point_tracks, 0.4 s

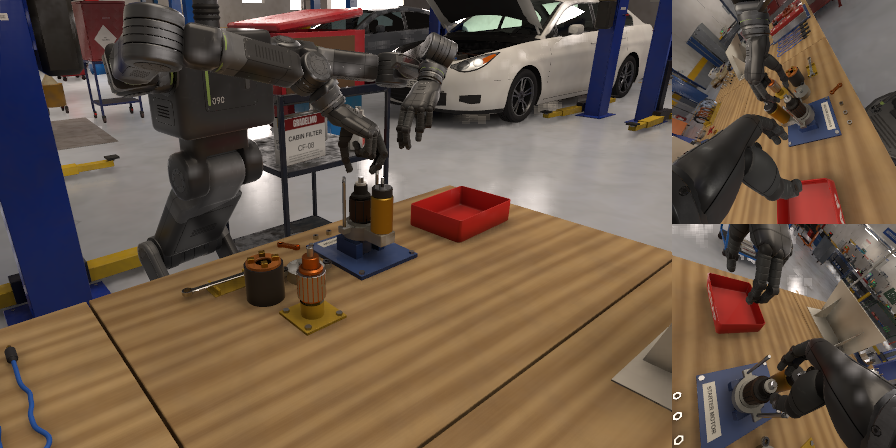R 54 -125 1078, 2 92 39, 99 3 -11, 35, tips 15 22 125, 23 72 125, 6 72 125, -10 40 66, -21 39 60. L 183 -203 1198, 2 92 39, 52 -34 78, 64, tips 15 -8 124, 23 -86 126, 6 -87 125, -10 -40 66, -21 -39 59. Base. Camera 1312, -2 -92 -39
0: (360.1, 109.4, 1.031)
1: (347.3, 165.2, 1.081)
2: (372.6, 165.6, 1.075)
3: (0.015, 0.022, 0.125)
4: (0.023, 0.072, 0.125)
5: (0.006, 0.072, 0.125)
6: (-0.010, 0.040, 0.066)
7: (-0.021, 0.039, 0.060)
10: (413.1, 87.4, 1.152)
11: (417.8, 135.2, 1.231)
12: (403.8, 142.4, 1.165)
13: (0.015, -0.008, 0.124)
14: (0.023, -0.086, 0.126)
15: (0.006, -0.087, 0.125)
16: (-0.010, -0.040, 0.066)
17: (-0.021, -0.039, 0.059)
base: (0.000, 0.000, 0.000)

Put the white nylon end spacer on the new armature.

0: (360.0, 122.7, 1.042)
1: (347.3, 177.4, 1.092)
2: (372.4, 177.9, 1.086)
10: (413.1, 87.5, 1.152)
11: (417.8, 135.2, 1.231)
12: (403.8, 142.5, 1.165)
13: (0.015, -0.007, 0.124)
14: (0.023, -0.086, 0.125)
16: (-0.010, -0.040, 0.065)
17: (-0.021, -0.039, 0.058)
